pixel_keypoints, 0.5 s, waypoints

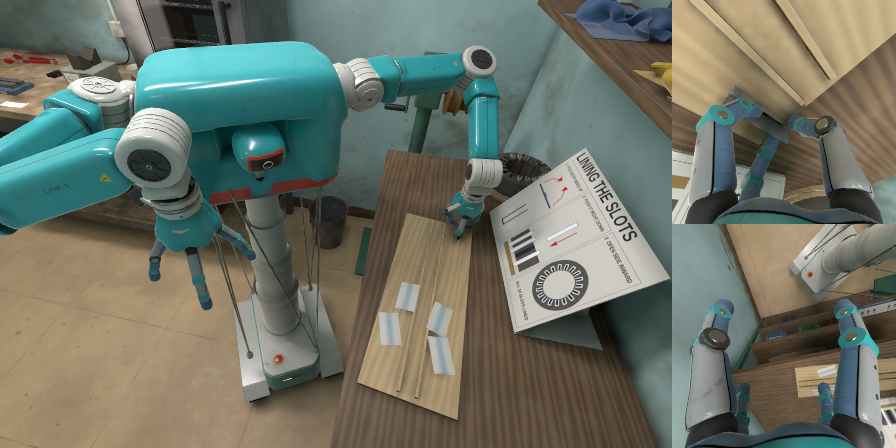R -210 64 521, -3 70 71, 95 -19 24, 126, tips 0 -73 123, 72 0 123, 0 72 123, -72 0 123. L 367 -6 977, 2 56 83, -95 -25 20, 17, tips 0 15 123, 38 0 122, 0 -15 124, -98 0 106. Base. Camera 1605, 3 -71 -71

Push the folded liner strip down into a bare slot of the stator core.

R346476498319574499414544499t500500500i500500500m500500500r500500500 L620453519614495506625496502t500500500i501500500m500500500r500500500
